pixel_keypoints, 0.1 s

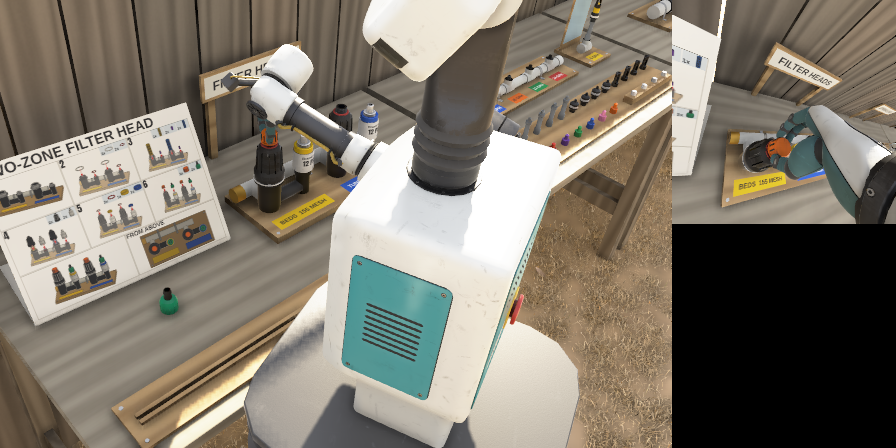R -139 -189 1400, -7 76 64, -24 -64 73, 26, tips 17 28 124, 24 68 125, 6 70 125, -10 41 58, -21 40 53. Base. Camera 987, 6 -76 -65

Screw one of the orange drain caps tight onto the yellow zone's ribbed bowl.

R434284501431367505437357497t499525491i498487496m500486494r500500499l500500500 B500500500
